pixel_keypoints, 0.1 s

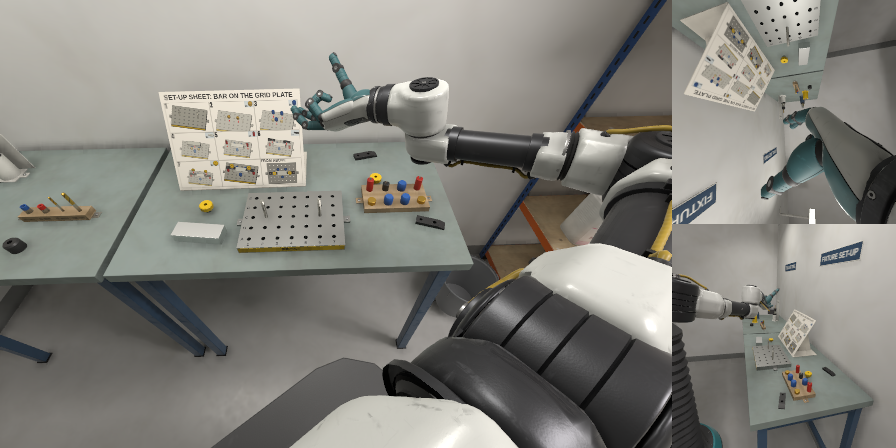R -39 -268 563, -63 -74 22, -61 65 45, 96, tips 15 -12 123, 24 105 124, 6 106 125, -10 40 66, -22 39 60. Base. Head -35 50. Camera 678, 0 -64 -77

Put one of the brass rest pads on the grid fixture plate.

R528356560534284646489328598t500500500i499500500m500500500r500499500l501500500 B500500500
